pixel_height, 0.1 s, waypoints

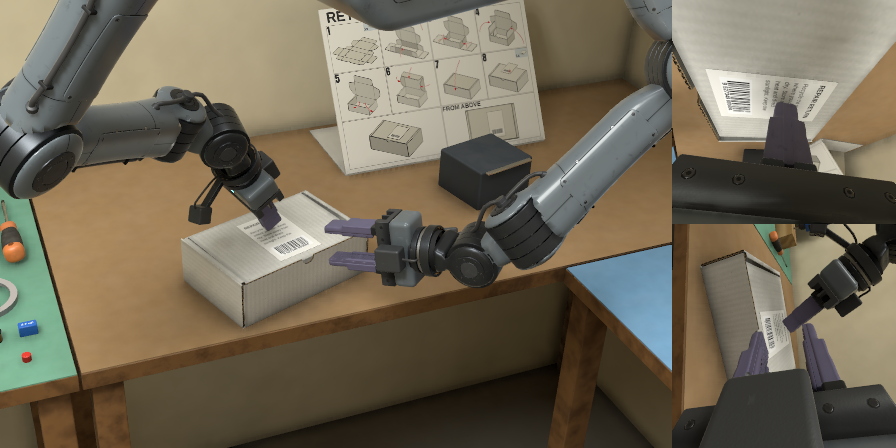R 18 785 1218, -88 21 43, -15 -97 17, 38. L -85 812 1326, 29 87 41, -63 -15 76, 0. Base. Camera 917, 1 53 85, 100 -2 0

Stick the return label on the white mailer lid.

R337242131501501500500 L271226093500500500500 B500500500
